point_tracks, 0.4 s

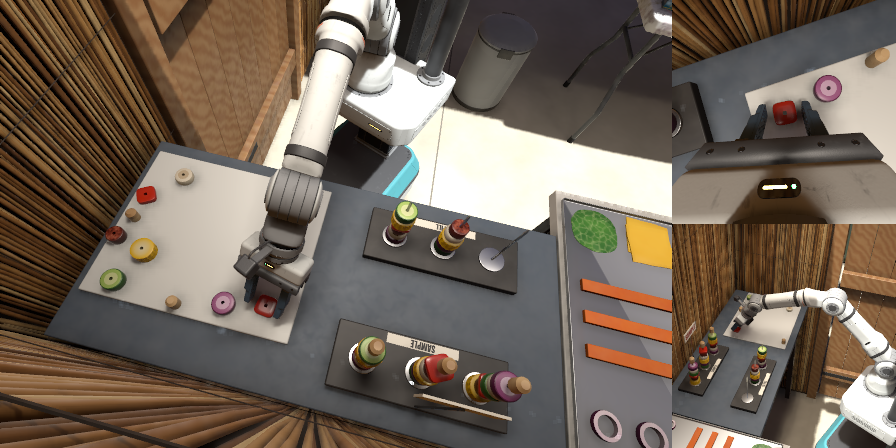R -126 138 618, -30 79 54, -89 -44 15, 49. Camera 665, 6 -45 -89
0: (277.9, 250.3, 0.553)
1: (280.6, 310.7, 0.612)
2: (246.9, 292.1, 0.623)

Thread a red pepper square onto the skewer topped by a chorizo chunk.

0: (277.7, 254.8, 0.567)
1: (278.8, 312.8, 0.626)
2: (248.7, 296.2, 0.636)
